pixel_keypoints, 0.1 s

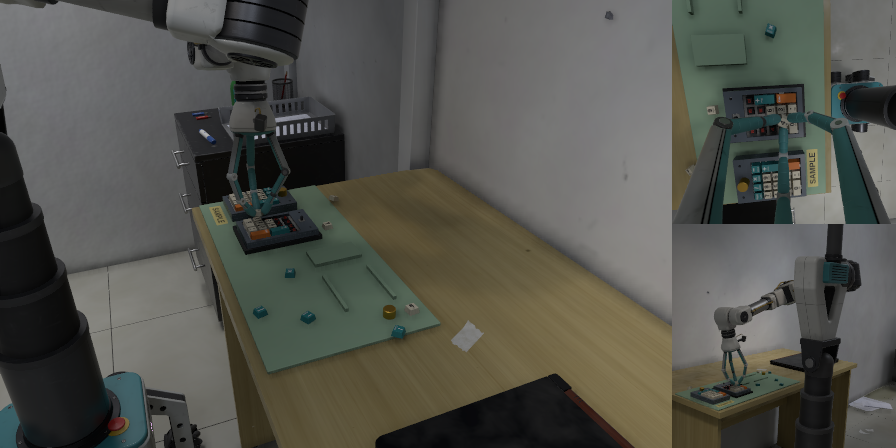R -149 -29 1052, 2 96 28, -98 -4 20, 13, tips 0 -12 198, 12 6 199, -12 6 199. Base. Camera 528, -2 -88 -47

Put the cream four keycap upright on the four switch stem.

R424378523433470524422471513t500501500i495499499m505499499 B500500500
